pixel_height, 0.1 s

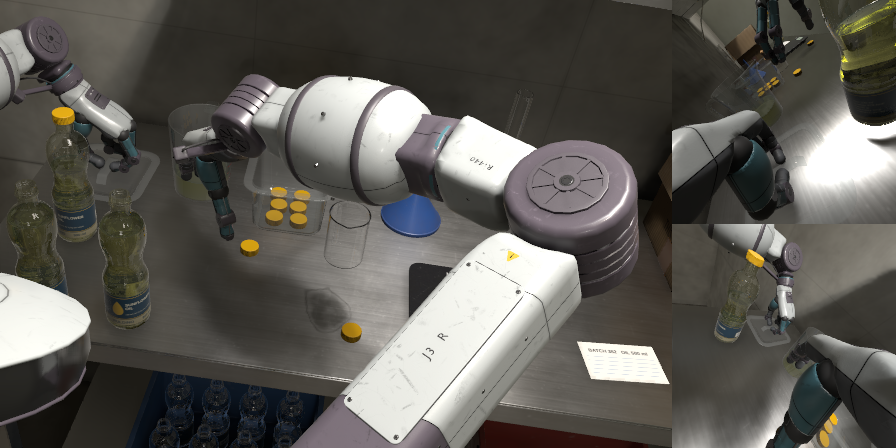R -116 703 918, 3 100 3, -48 -2 88, 119, tips 22 -22 147, 30 138 149, 6 139 149. L -327 805 1118, 0 100 4, -100 0 8, 1, tips 24 -42 132, 27 -71 135, 9 -55 86. Camera 817, 8 62 78, 99 -13 0

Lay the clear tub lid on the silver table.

R216202105500478500500t500507504i500491505m500492505 L108168010500500500499m500500500
